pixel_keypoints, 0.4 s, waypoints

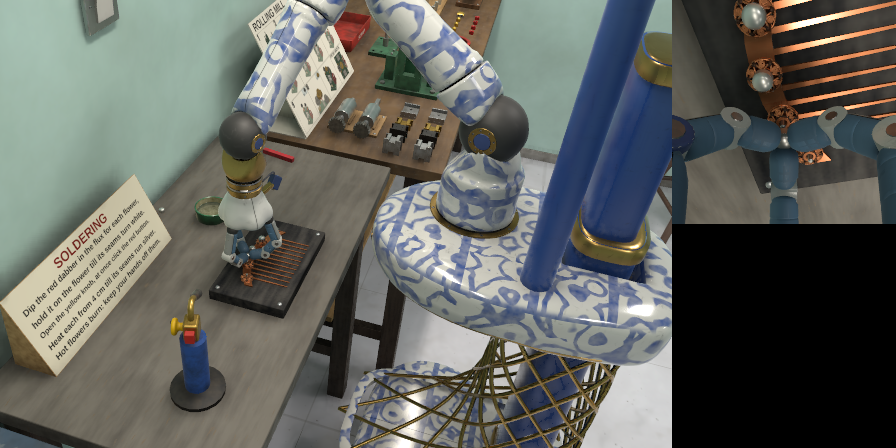R -160 61 1176, -5 79 61, 51 54 -66, 6, tips 0 -11 132, 10 6 132, -9 5 132. Base. Camera 821, 6 -79 -61

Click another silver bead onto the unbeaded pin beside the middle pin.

R410476508409551506414561509t500509494i487493490m513493490
